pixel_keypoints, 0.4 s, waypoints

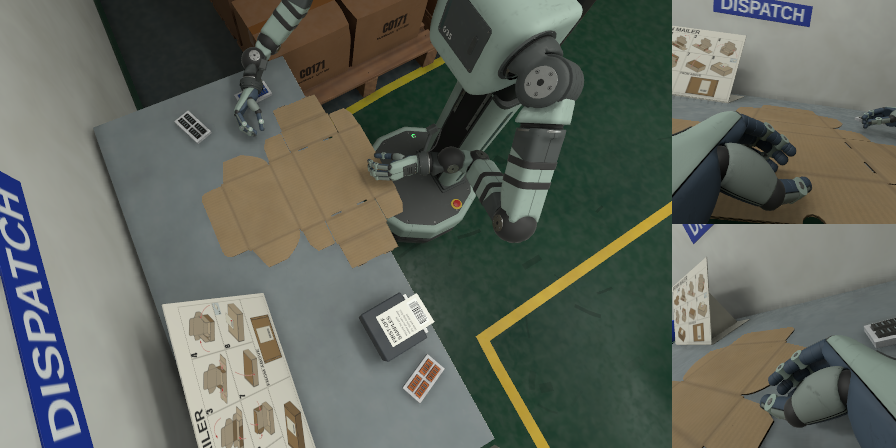R -220 -266 1063, 52 85 7, -83 52 -19, 10, tips 12 28 104, 18 50 105, 4 51 105, -10 52 102. L 107 -178 1046, -78 -33 54, 61 -61 50, 24, tips 12 -21 104, 18 -57 105, 4 -58 105, -10 -58 102. Base. Camera 977, 3 -31 -95

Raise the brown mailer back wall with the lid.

R398302499427353500415362498t500499501i500500500m500500500r500501500 L576420503543396505532411501t500500500i500500500m500500500r500499500 B500500500
